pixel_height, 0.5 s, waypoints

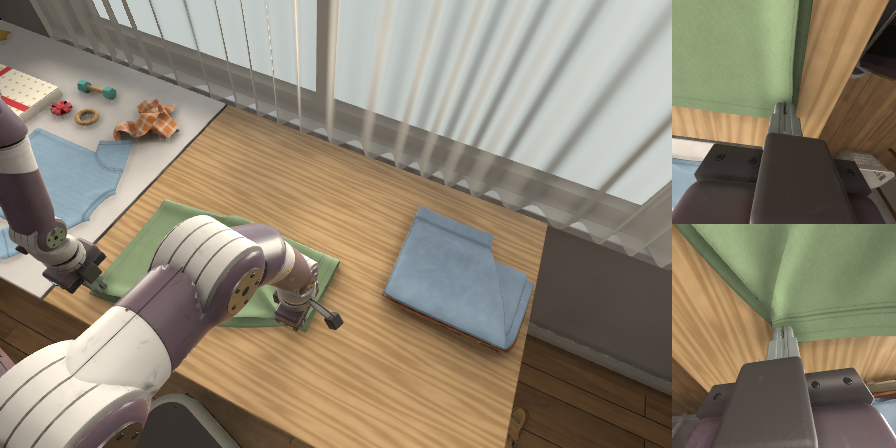R -39 825 296, 0 100 0, 42 0 91, 3. L -486 825 364, 0 100 0, -42 0 -91, 3. Base. Camera 847, 4 83 55, 100 -5 0

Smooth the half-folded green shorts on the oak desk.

R298318018500500500504 L097285017500500500503 B500500500
